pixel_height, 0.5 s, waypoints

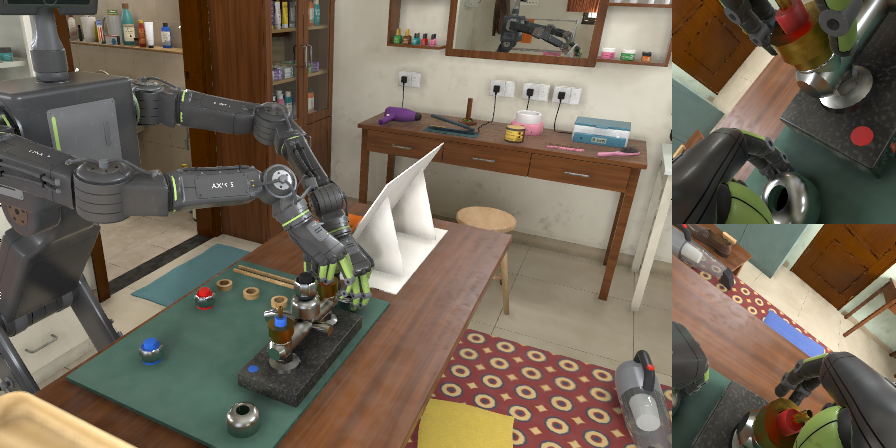R -3 533 924, 1 100 1, 88 0 -48, 55, tips 17 13 124, 25 83 126, 5 82 125, -10 42 59, -22 41 53. L 42 625 1030, -1 100 0, -62 0 78, 47, tips 14 -16 124, 24 -78 125, 7 -78 125, -10 -43 56, -22 -42 51. Base. Camera 652, 1 40 92, 100 -3 0

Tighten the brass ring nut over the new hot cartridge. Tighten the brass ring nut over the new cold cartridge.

R326284119500458500502t499498500i500500500m501501500r500499506l500500504 L346299023500500500485t501485498i499508499m500507499r500500500l500500500 B500500500
